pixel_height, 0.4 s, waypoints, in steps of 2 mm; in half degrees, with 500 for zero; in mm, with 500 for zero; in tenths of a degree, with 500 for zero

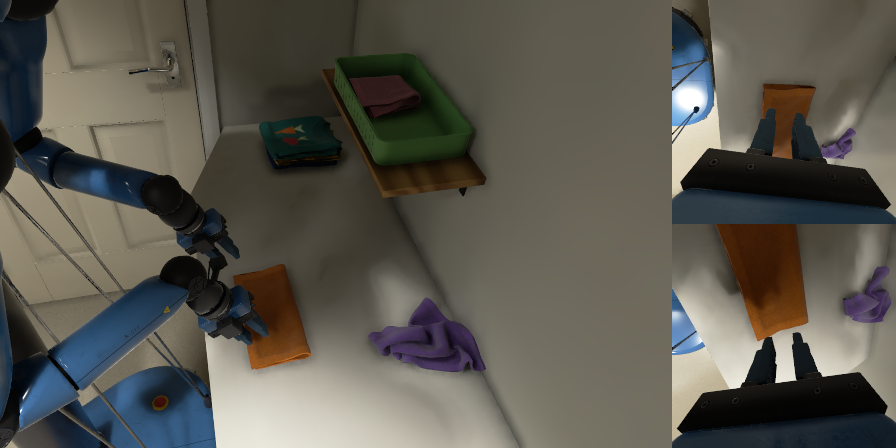R -100 854 560, 47 87 13, 84 -48 23, 26. L -182 854 759, 47 88 12, 85 -48 23, 26. Base. Camera 1759, 5 70 72, 100 -7 0

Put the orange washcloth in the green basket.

R255331452498498500500 L228253454500500500500 B500499500
